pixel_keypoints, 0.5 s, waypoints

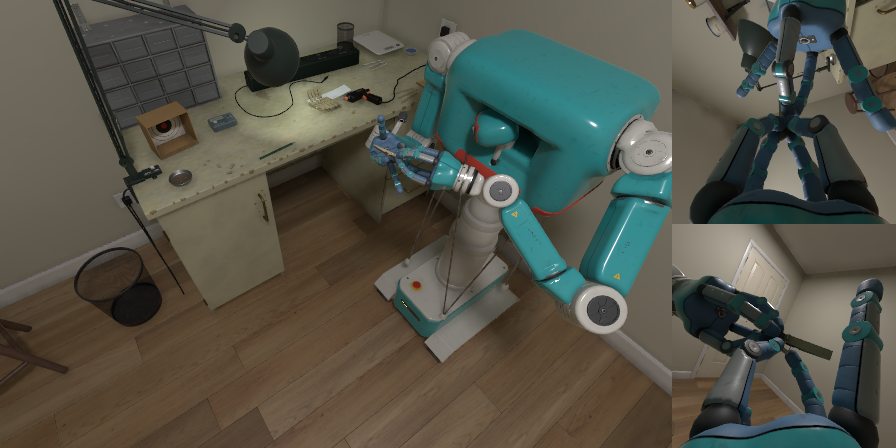R 126 -153 815, 0 39 -92, -95 28 12, 6, tips 0 -9 124, 89 0 115, 0 11 124, -85 0 118. L 146 -146 791, -89 -36 26, 16 28 95, 3, tips 0 8 122, 5 0 122, 0 -9 123, -5 0 123. Camera 1540, 1 -64 -77

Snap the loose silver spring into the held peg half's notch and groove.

R549383499557397500549401500t500506497i500500500m500491496r496500497 L616427500564403496564398504t499476482i471497475m499537463r531497473
